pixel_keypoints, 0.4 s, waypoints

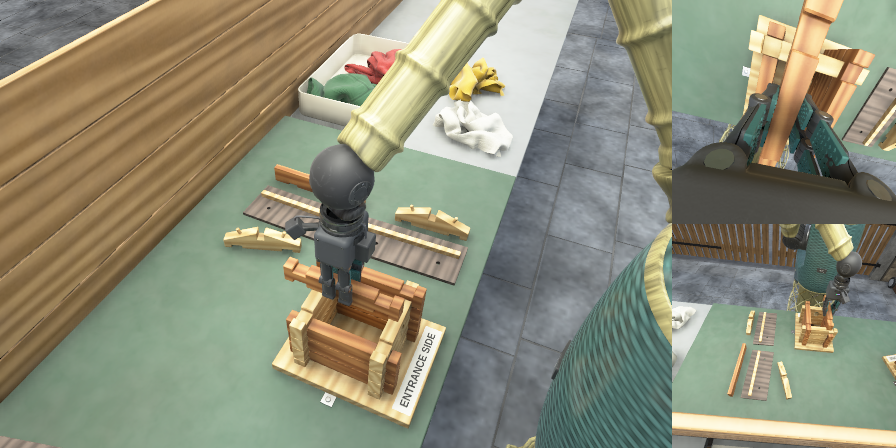R 10 100 841, 1 70 71, 43 -64 63, 23. Base. Camera 880, -1 -71 -70

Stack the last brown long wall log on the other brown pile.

R503557492501636500506622483 B500500500
